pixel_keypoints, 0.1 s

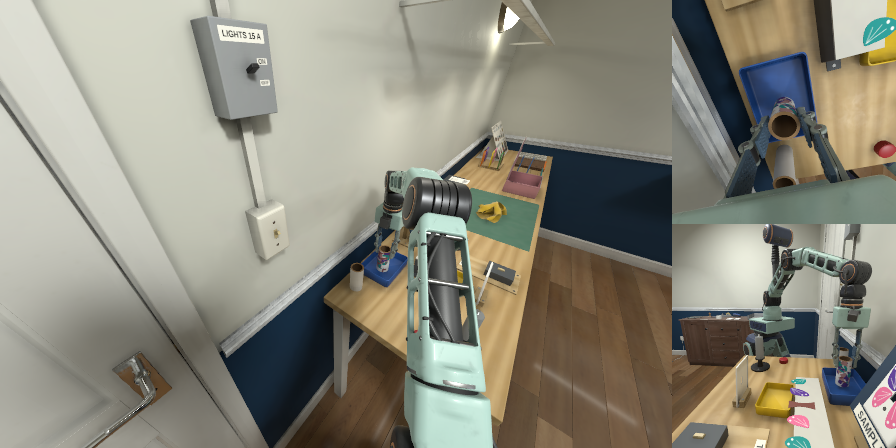R 188 99 894, -1 83 56, 79 35 -51, 46. Base. Camera 687, 0 -83 -56

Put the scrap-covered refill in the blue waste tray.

R552502507541537503554545510 B500500500
